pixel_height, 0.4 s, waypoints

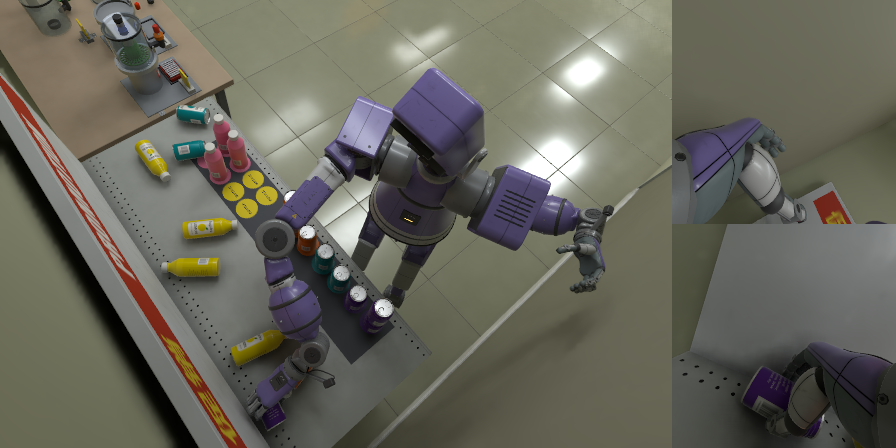R -92 1176 15, -20 92 -33, -79 -35 -50, 52, tips 16 13 125, 21 80 125, 4 80 125, -13 79 121. L 648 909 327, -91 -27 -31, -33 3 95, 77, tips 15 -1 125, 21 -93 125, 4 -92 125, -13 -93 121. Base. Camera 1214, 6 90 42, 100 -7 0

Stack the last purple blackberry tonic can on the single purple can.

R270401105501493500486t499530493i500482497m500491498r500497499 L571266305500500500499t500499500i500500500m500501500r500501500
